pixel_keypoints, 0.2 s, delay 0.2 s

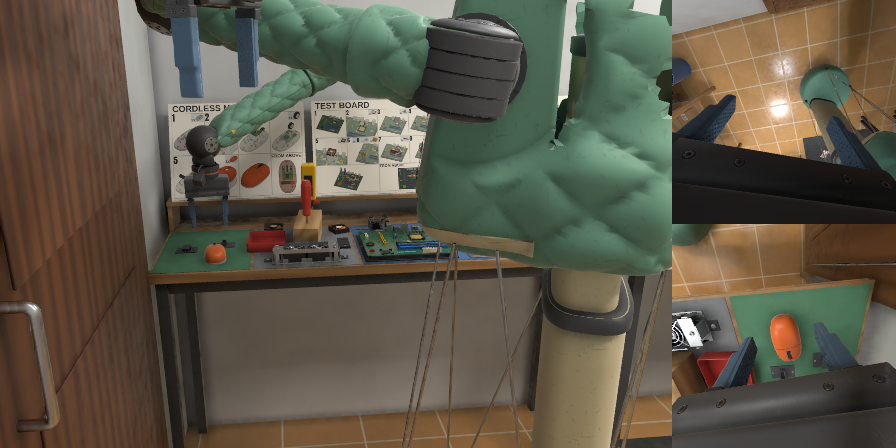R -331 -6 1572, 1 95 30, -97 8 -22, 70. L -120 -152 632, 1 95 30, 32 -29 90, 110. Base. Camera 581, -1 -95 -30

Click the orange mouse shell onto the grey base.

R370427496391492496356496496 L379119502 B500500500
